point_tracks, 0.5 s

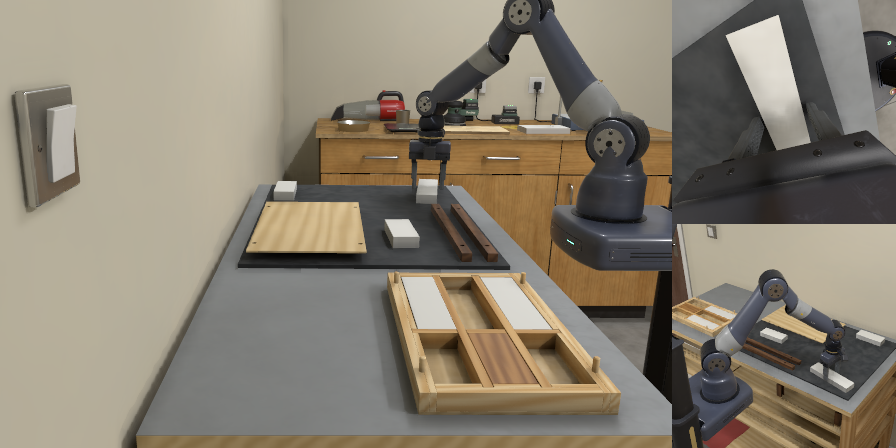R 256 -110 1774, -1 96 27, 99 5 -15, 64. Base. Camera 409, 1 -96 -27
0: (429.2, 140.7, 1.742)
1: (411.7, 183.0, 1.780)
2: (442.2, 184.3, 1.768)
base: (0.000, 0.000, 0.000)

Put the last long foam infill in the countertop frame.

0: (429.1, 140.3, 1.743)
1: (414.5, 182.7, 1.780)
2: (439.3, 183.8, 1.770)
